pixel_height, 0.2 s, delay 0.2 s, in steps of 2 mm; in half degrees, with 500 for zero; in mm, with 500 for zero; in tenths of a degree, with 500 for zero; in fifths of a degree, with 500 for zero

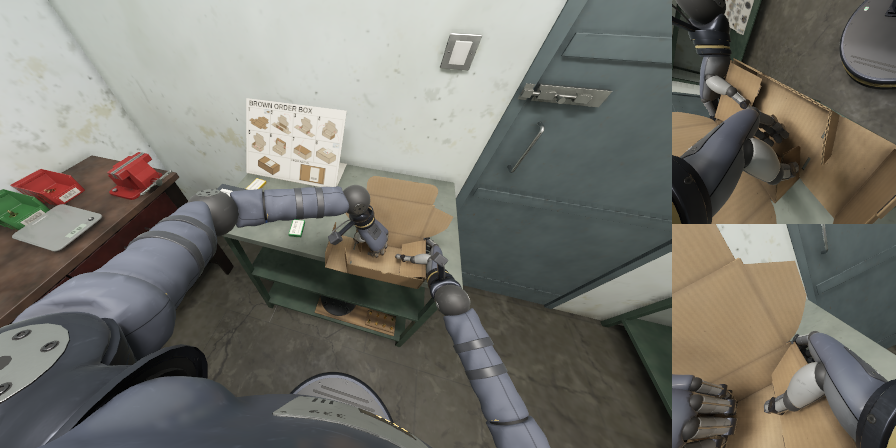R 233 594 399, -56 50 66, 76 -2 65, 80, tips 14 -1 125, 21 94 124, 4 94 125, -12 95 121, -28 96 107. L 91 596 406, -15 91 39, -79 -35 51, 40, tips 15 -19 125, 21 -75 126, 4 -74 125, -13 -75 122, -27 -77 109. Base. Head 15 50. Camera 1474, 0 77 64, 100 0 0

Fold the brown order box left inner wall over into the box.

R408247439501500500498t499502499i500500501m500500500r500499500l500500500 L353246440484473487499t500499500i500501500m500500500r500500500l500499500 B500500500
